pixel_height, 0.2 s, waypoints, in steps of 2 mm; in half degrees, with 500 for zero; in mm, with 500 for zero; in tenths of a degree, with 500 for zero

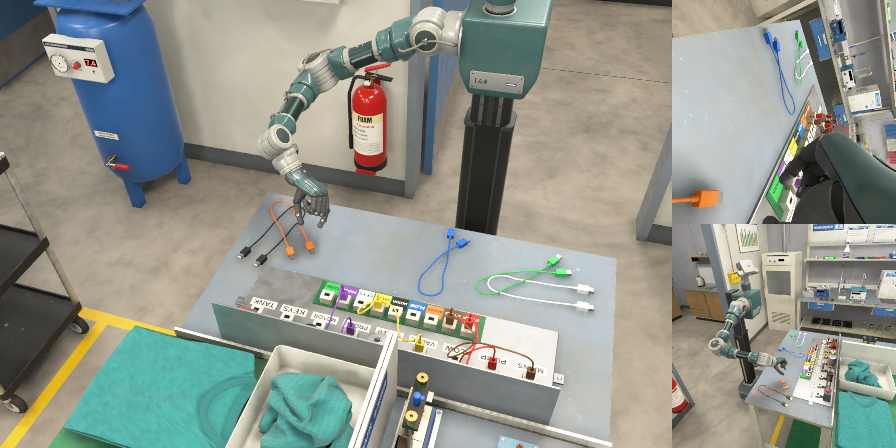R -122 1094 1189, -12 86 -50, 97 -1 -25, 21, tips 15 22 124, 15 72 125, 6 44 74, -10 40 66, -22 39 60. Base. Camera 2003, -4 68 73, 100 5 0

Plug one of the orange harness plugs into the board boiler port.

R309230430480447502501t500500500i500500500m500500499l500500500 B500501500
